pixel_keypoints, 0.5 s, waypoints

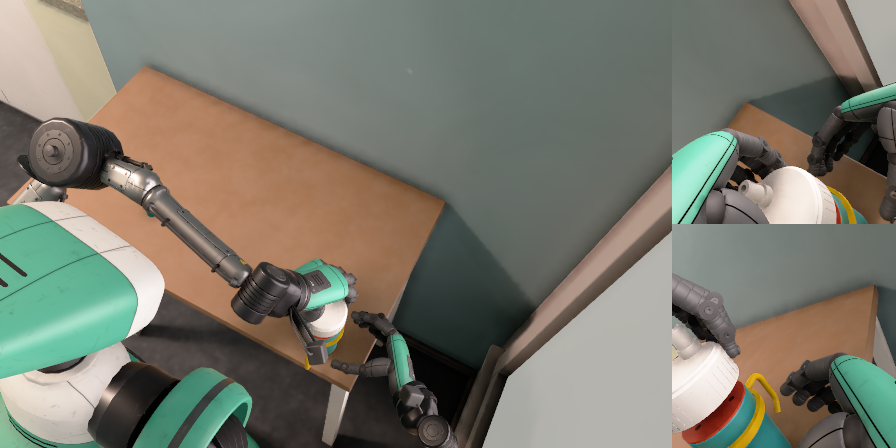R 23 204 990, -86 -14 49, 40 -79 47, 77, tips 15 1 125, 21 93 126, 4 93 125, -12 94 122, -28 95 107. L -18 145 930, -7 50 86, -80 49 -35, 67, tips 16 -7 124, 21 -89 125, 4 -89 125, -12 -84 122, -28 -85 109. Base. Camera 1856, 5 -51 -86

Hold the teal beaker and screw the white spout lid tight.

R572704508498710505520639507t500500500i500500500m500500500r500500500l500500500 L491586502469649504505613498t500470496i499519499m501512498r500500500l500500500 B500500500
